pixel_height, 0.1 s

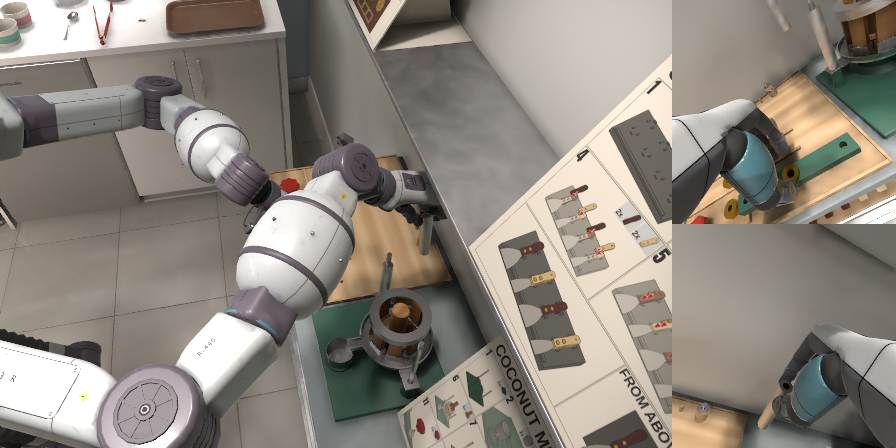R 189 757 672, 25 95 18, 96 -26 5, 6, tips 22 39 153, 24 75 154, 8 56 79. L -56 960 764, 1 100 4, -98 1 -22, 41, tips 21 -27 153, 30 -89 154, 5 -89 154. Base. Camera 1027, 1 76 65, 100 -2 0

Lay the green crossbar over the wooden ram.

R428236288500479505494t501514496i502488496m500500500 L304243066500500500499t500500500i500500500m500500500 B500500500
